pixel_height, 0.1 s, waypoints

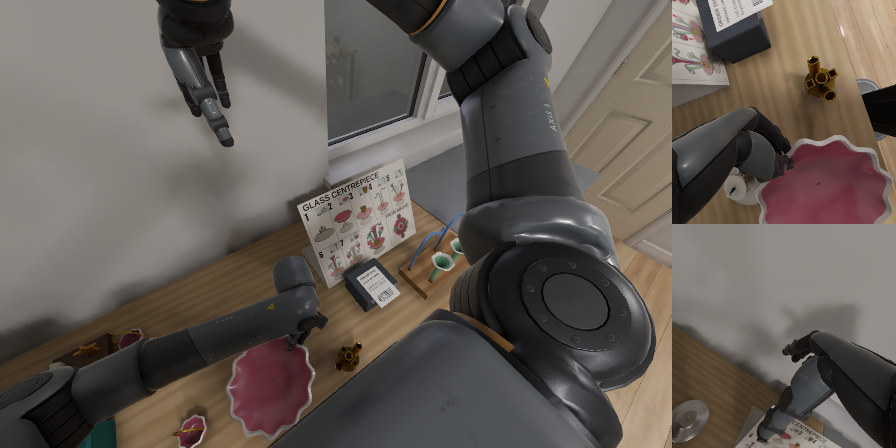R -175 146 332, 0 100 0, -56 0 83, 96, tips 17 -13 122, 29 106 123, 6 107 125, -18 107 121. L -105 619 161, -40 71 -58, -41 -71 -58, 0, tips 17 -40 123, 24 -54 125, 6 -53 124, -13 -42 57. Base. Head -34 48. Camera 717, 0 74 67, 100 0 0

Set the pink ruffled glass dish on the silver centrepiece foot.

R211119571 L284326131494522503500t505467481i498519491m500516491r500501500 B501500500 E503498
